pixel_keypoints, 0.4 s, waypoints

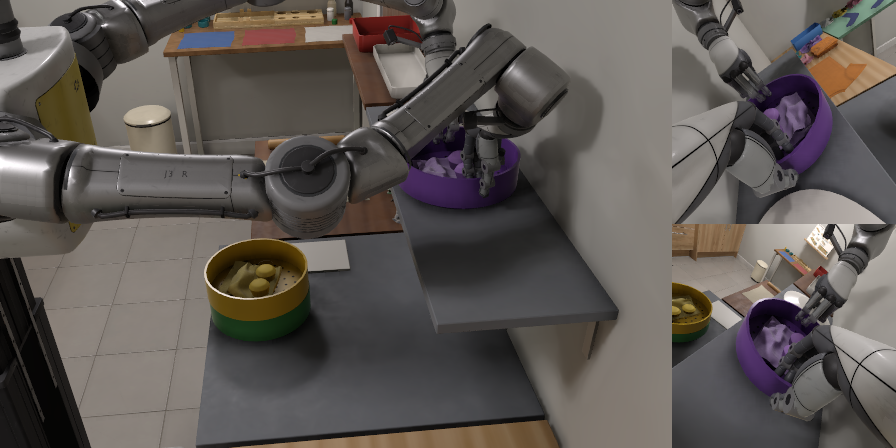R 238 -68 1076, 2 85 53, -17 -52 84, 23, tips 15 31 134, 25 70 135, 7 70 135, -11 43 72. L 196 -176 1250, 2 84 54, -22 -52 83, 22, tips 15 -31 134, 25 -69 135, 6 -70 135, -11 -44 72. Base. Camera 919, -3 -84 -54

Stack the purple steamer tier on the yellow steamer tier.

R649336500645443504638430496t501506500i500496500m500495500r500500500 L604272500598357497603367503t501495500i500505500m500504500r500500500 B500500500
